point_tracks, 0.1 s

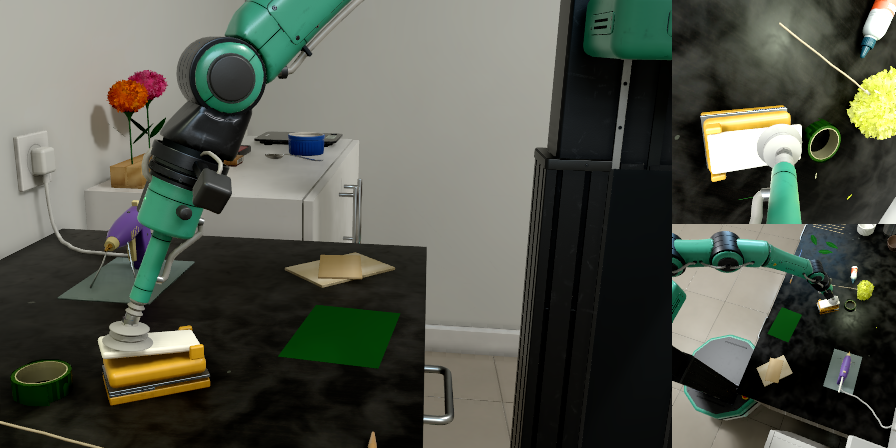R -200 124 626, -36 93 9, -79 -26 -55, 40. Camera 313, 1 -97 -25
0: (160.4, 237.0, 0.615)
1: (146.8, 363.6, 0.643)
2: (82.9, 353.8, 0.610)

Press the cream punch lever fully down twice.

0: (172.6, 214.5, 0.615)
1: (158.3, 342.3, 0.642)
2: (95.1, 331.3, 0.609)
